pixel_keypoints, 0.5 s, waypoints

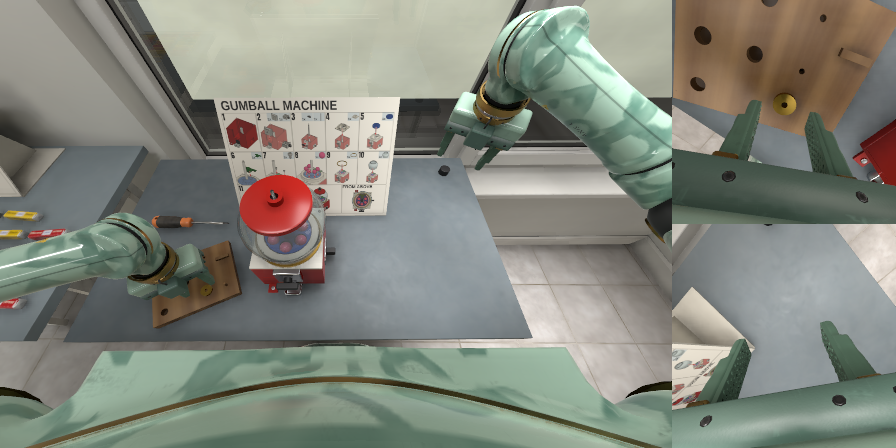R 264 -143 472, 9 34 94, 87 44 -24, 69. L -307 135 494, -1 51 86, 87 -43 26, 44. Base. Head 0 60. Camera 557, 0 -50 -86

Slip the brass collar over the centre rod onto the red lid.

R655329500 L337571566 B500500500
